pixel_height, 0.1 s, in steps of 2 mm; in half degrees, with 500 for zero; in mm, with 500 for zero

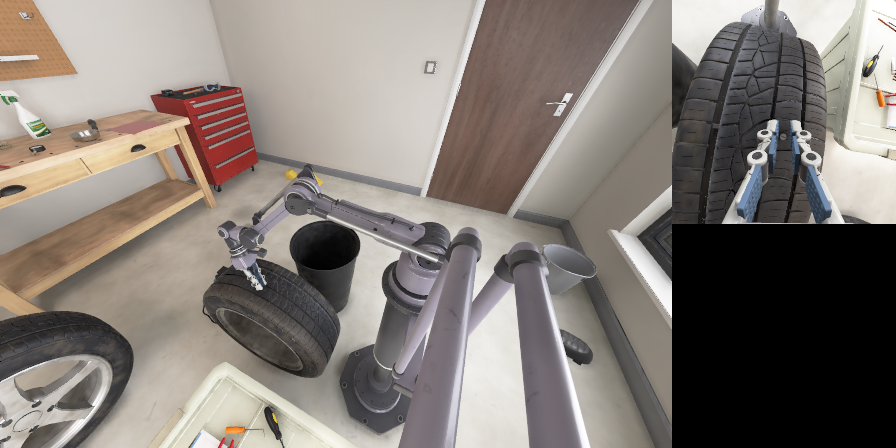R -287 715 501, 32 91 -26, -27 -18 -95, 13. Camera 1396, 0 64 76, 100 0 0

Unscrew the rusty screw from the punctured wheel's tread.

R259283341498519500500
